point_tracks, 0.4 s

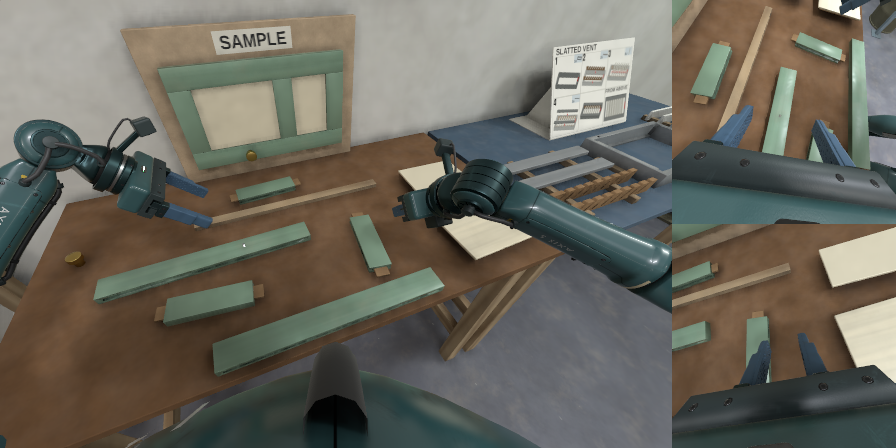R 151 -32 574, -22 8 97, 95 -22 23, 39. L -252 -35 513, 63 33 70, 39 65 -65, 83. Base. Head 0 45. Camera 490, 0 -71 -70
0: (441.0, 198.0, 0.457)
1: (394.4, 210.9, 0.567)
2: (419.2, 205.0, 0.580)
10: (126.0, 175.7, 0.429)
11: (202.7, 222.1, 0.480)
12: (199.0, 188.9, 0.547)
base: (0.000, 0.000, 0.000)
head: (-0.002, 0.781)

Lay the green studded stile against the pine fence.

0: (440.9, 198.0, 0.457)
1: (394.2, 210.9, 0.567)
2: (419.1, 205.0, 0.580)
10: (134.9, 208.7, 0.468)
11: (205.1, 248.2, 0.519)
12: (201.2, 214.2, 0.586)
